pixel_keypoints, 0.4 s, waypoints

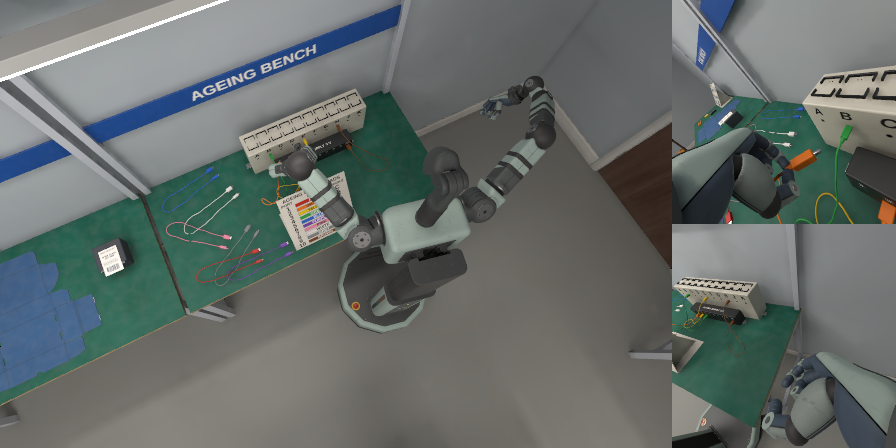R 604 -428 1591, -47 81 36, -39 -56 73, 10, tips 14 23 91, 14 55 91, 6 37 62, -8 34 56. L -244 -222 1660, -5 5 100, 99 -9 5, 0, tips 14 -31 90, 16 -44 91, 6 -37 53, -8 -36 47. Base. Camera 2523, 2 -30 -95

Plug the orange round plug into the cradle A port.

R666300500649342503646340497t500499500i500500500m500500500r500500500 L439412500t502491495i502509494m500500500r500500500 B500500500
